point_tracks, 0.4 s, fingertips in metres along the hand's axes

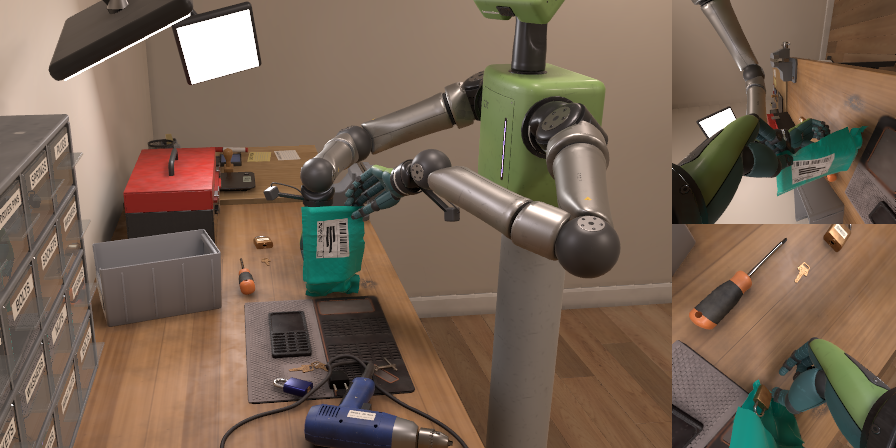R -44 115 1688, 16 94 -30, -20 33 92, 11, tips 15 29 124, 16 65 126, 7 44 70, -10 41 62, -21 40 55. L 44 -22 1573, -77 55 33, -12 39 -91, 0, tips 15 -42 125, 23 -53 127, 5 -54 127, -13 -47 122, -28 -49 110. Camera 706, 0 -94 -34
0: (306.6, 223.9, 1.723)
1: (316.0, 274.3, 1.674)
2: (313.4, 278.1, 1.702)
3 thumb: (0.015, 0.029, 0.124)
4 index: (0.016, 0.065, 0.126)
5 middle: (0.007, 0.044, 0.070)
6 ring: (-0.010, 0.041, 0.062)
7 little: (-0.021, 0.040, 0.055)
10: (404.4, 178.3, 1.533)
11: (356.5, 214.0, 1.564)
12: (357.4, 210.2, 1.582)
13 thumb: (0.015, -0.042, 0.125)
14 index: (0.023, -0.053, 0.127)
15 middle: (0.005, -0.054, 0.127)
16 ring: (-0.013, -0.047, 0.122)
17 little: (-0.028, -0.049, 0.110)

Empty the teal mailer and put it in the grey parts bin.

0: (308.2, 213.9, 1.734)
1: (319.1, 263.0, 1.678)
2: (313.0, 269.0, 1.723)
3 thumb: (0.015, 0.016, 0.124)
4 index: (0.015, 0.078, 0.125)
5 middle: (0.007, 0.043, 0.074)
6 ring: (-0.010, 0.040, 0.066)
7 little: (-0.021, 0.039, 0.060)
10: (404.1, 176.1, 1.547)
11: (356.1, 211.5, 1.574)
12: (357.1, 208.4, 1.592)
13 thumb: (0.019, -0.076, 0.107)
14 index: (0.018, -0.029, 0.115)
15 middle: (0.005, -0.043, 0.121)
17 little: (-0.028, -0.049, 0.109)
